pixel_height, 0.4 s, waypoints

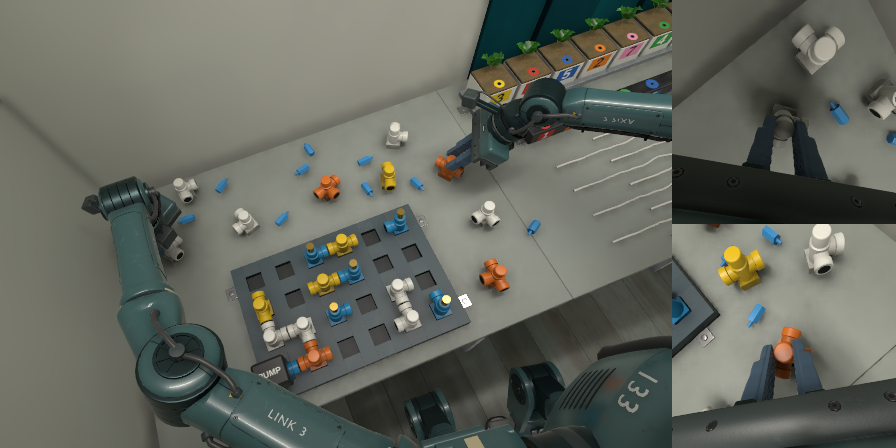R 192 739 497, -52 85 8, 15 0 99, 20. L -380 739 328, -18 98 10, 48 -1 88, 20. Base. Camera 798, -6 90 44, 100 6 0

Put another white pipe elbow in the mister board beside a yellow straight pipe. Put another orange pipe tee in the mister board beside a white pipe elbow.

R454151116500488500498 L157236093500505500497 B500500500
